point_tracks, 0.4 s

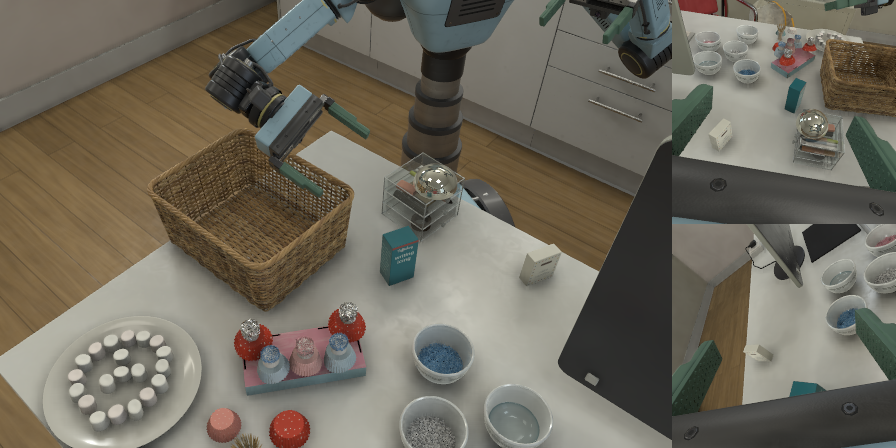R 5 -99 937, 80 59 -12, -60 77 -21, 110. L 426 -351 1076, -63 73 -25, -72 -43 54, 110. Camera 913, 0 -70 -71
0: (276.9, 115.2, 0.952)
1: (362.8, 127.9, 0.951)
2: (312.6, 191.0, 0.924)
10: (610.0, -17.7, 1.105)
11: (541.8, 16.3, 1.111)
12: (610.3, 35.1, 1.040)

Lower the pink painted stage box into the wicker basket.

0: (284.1, 128.9, 0.925)
1: (372.9, 140.6, 0.919)
2: (322.0, 209.6, 0.917)
10: (610.2, -17.6, 1.105)
11: (541.9, 16.3, 1.111)
12: (610.4, 35.2, 1.040)
